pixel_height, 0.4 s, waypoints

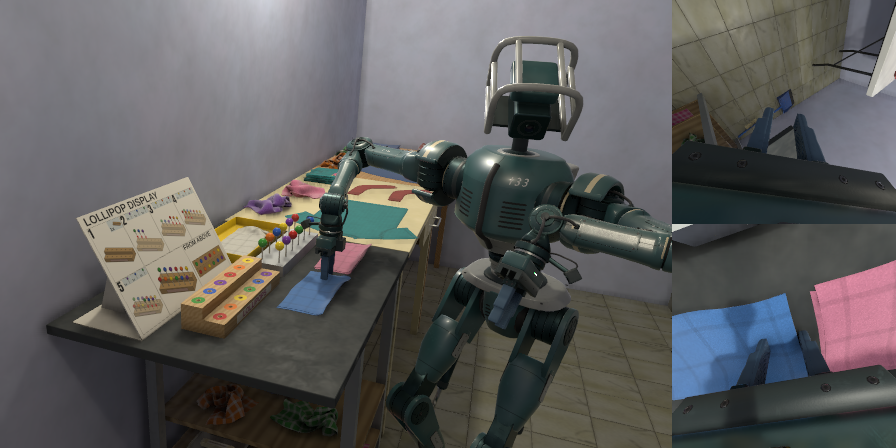R 16 645 1423, -1 100 -3, 31 4 95, 39. L 341 478 888, -42 82 -39, -59 -57 -56, 28. Base. Camera 659, 2 33 94, 100 -7 0

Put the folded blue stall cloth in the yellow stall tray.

R326274007500500500500 L498318182500500500500 B500500500
